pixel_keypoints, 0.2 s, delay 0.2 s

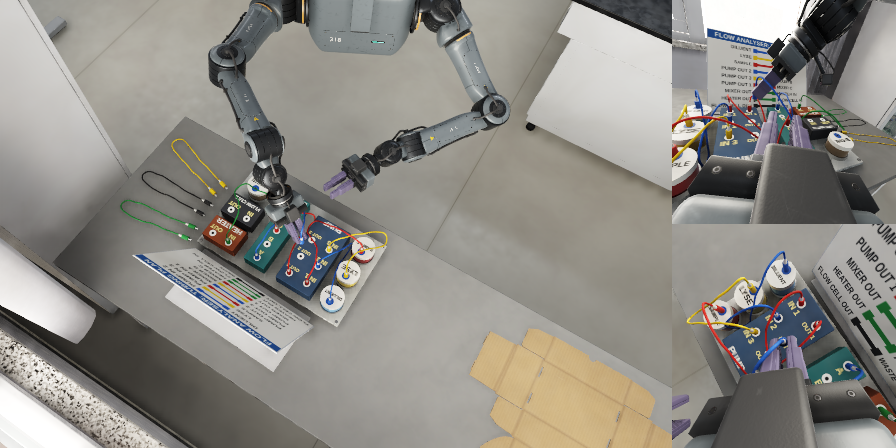R -101 33 1458, 31 76 57, -80 53 -28, 12. L -15 -95 1507, -80 53 -28, -60 -74 32, 20. Base. Camera 2249, 4 -42 -91

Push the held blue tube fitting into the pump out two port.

R445481523464528520459533522 L527416500 B500500500
